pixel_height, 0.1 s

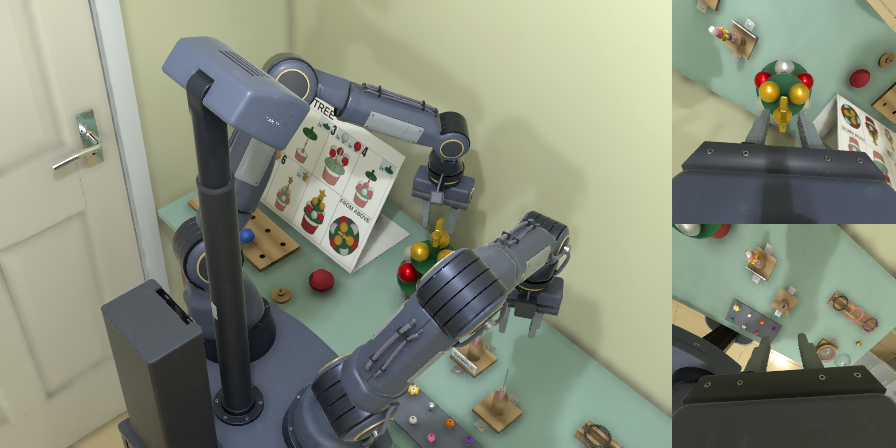R 336 1216 985, 0 100 0, 97 0 -22, 40. L 224 1246 1273, 0 100 0, -93 0 36, 40. Base. Camera 1497, 1 70 71, 100 -2 0

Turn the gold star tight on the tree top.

R517326281 L437212285500500500500 B500500500
